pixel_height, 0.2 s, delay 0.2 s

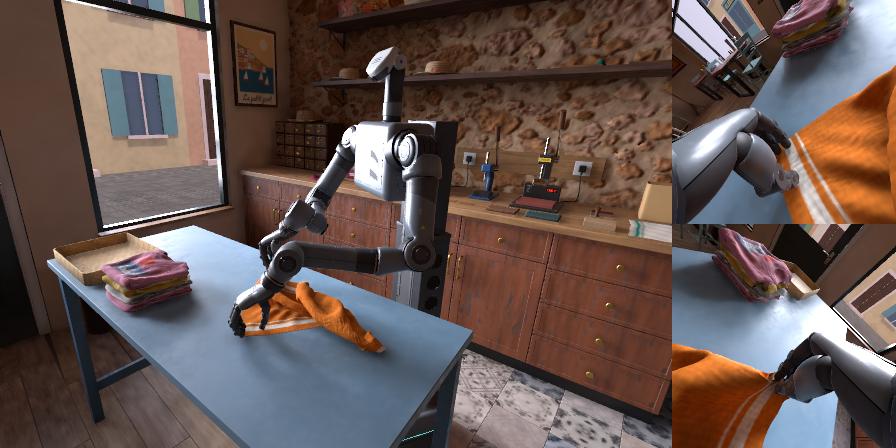R -211 489 1086, 0 100 -1, -91 0 41, 0, tips 15 42 124, 24 55 125, 6 55 125, -13 49 121. L -215 545 810, 1 100 1, 98 -1 18, 34, tips 17 -21 123, 26 -71 125, 6 -72 124, -15 -72 121. Base. Camera 562, 1 30 95, 100 -2 0

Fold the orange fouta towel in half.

R270264073500500500501t507536482i498481491m500487494r500500500 L253325014500500499489t500494500i500506500m500507500r500508500 B500500500
